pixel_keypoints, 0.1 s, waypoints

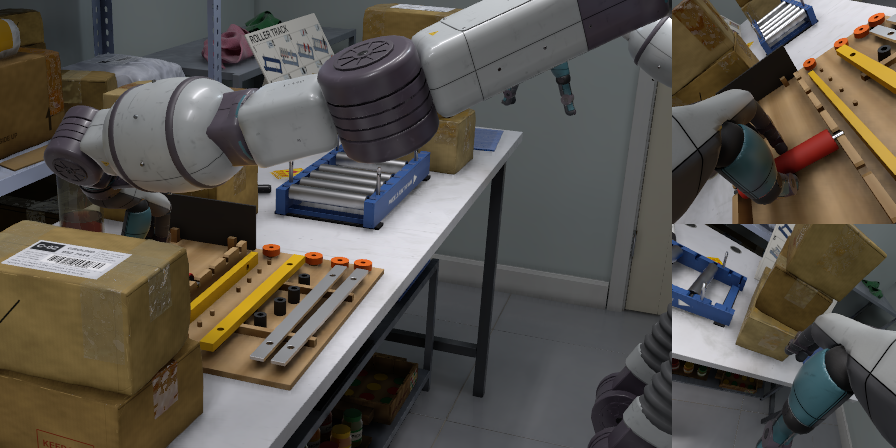R 434 -260 2068, -3 94 35, -80 -23 55, 119, tips 21 -14 152, 30 130 154, 6 130 155. L -290 70 1473, -3 94 34, -32 31 -89, 17, tips 22 -32 154, 23 -84 155, 9 -54 93. Base. Camera 617, 3 -94 -34

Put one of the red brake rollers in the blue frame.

R706234500730325500671310500t500500500i500500500m500500500 L307456500307570505313564495t499496500i501509500m500500500 B501500500
